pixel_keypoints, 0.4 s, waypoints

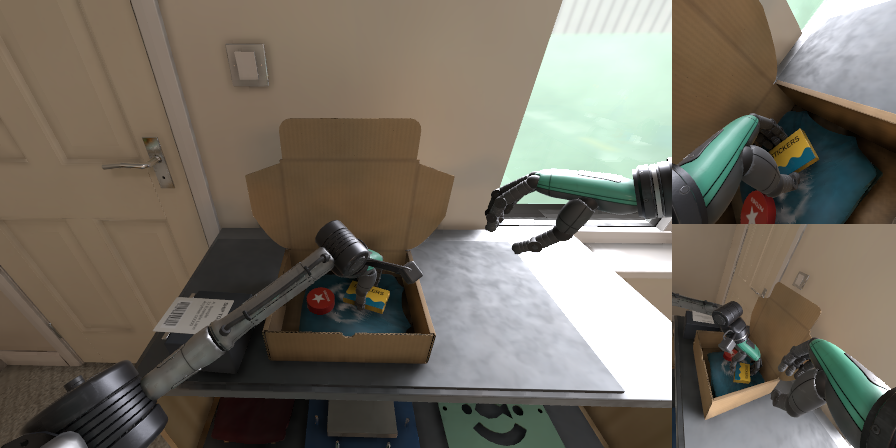R 246 15 411, -39 66 64, -61 -71 36, 30, tips 15 25 124, 21 69 125, 4 71 125, -13 72 122, -27 74 109. L 63 145 599, -1 83 56, -42 51 -75, 54, tips 15 -15 124, 21 -84 125, 4 -84 126, -12 -85 122, -28 -80 109. Base. Camera 1301, -1 -83 -55

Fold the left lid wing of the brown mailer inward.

R738347560673472510648435536t500497500i500502500m500499500r500500500l499499500 L531476410517578404534536435t500511500i500493500m500494500r500494500l501492500 B500500500
